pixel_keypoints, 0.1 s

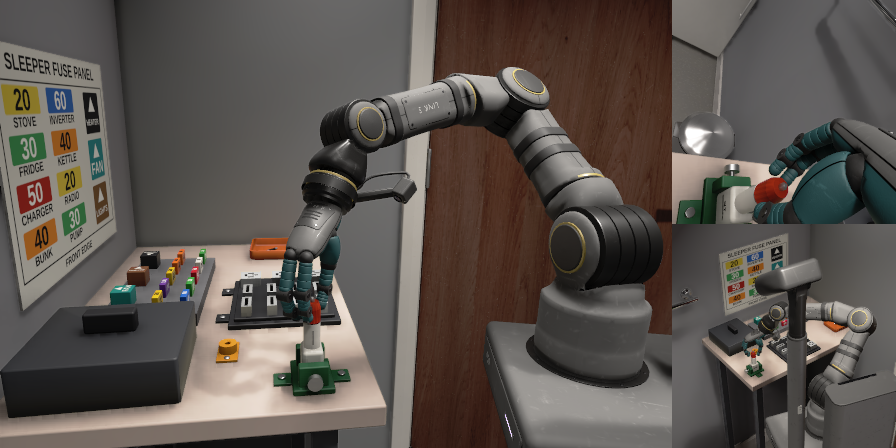R -27 91 525, -2 97 24, -52 20 -83, 24, tips 13 21 104, 20 58 105, 5 58 106. Base. Camera 1188, 2 -97 -24

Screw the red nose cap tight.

R476464498477611501474632498t500500500i500500500m500500500 B500500500
